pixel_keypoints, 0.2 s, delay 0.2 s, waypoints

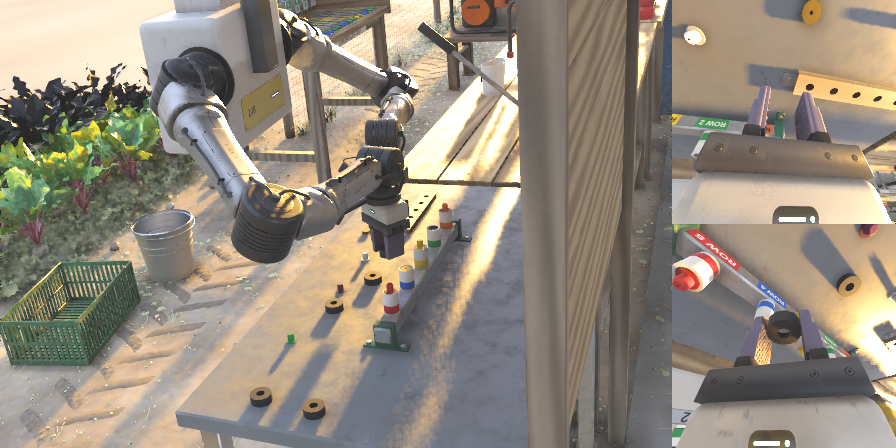R 104 46 1614, 12 91 40, -49 -30 82, 37. L 128 -48 1929, 12 91 41, 37 -42 83, 33. Camera 837, -12 -91 -40

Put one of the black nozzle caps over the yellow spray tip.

R563428519580510530557512506 L525412528533474527526487527
